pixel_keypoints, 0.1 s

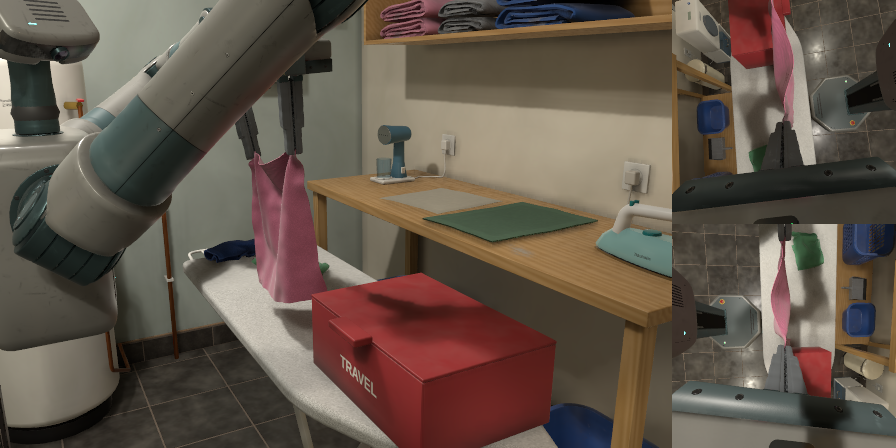R -70 -128 983, 3 90 43, 95 -16 27, 2. L -166 -143 1197, 24 97 2, -87 22 -45, 2. Base. Camera 1369, -2 -97 -25

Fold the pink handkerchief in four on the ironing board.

R452285498447396497462393501 L397289486402380495415378497 B500500500
